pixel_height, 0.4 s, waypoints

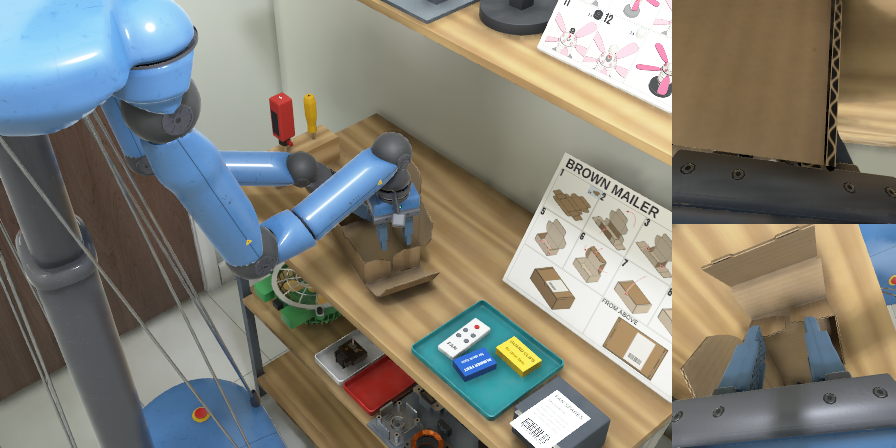R 63 1151 1276, 2 100 4, -97 3 -25, 40. L 12 1255 1498, 63 74 25, -38 1 92, 44. Base. Camera 1282, -3 65 76, 100 5 0

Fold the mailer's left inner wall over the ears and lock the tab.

R411254126517569497500 L367210019502498497500 B500500500
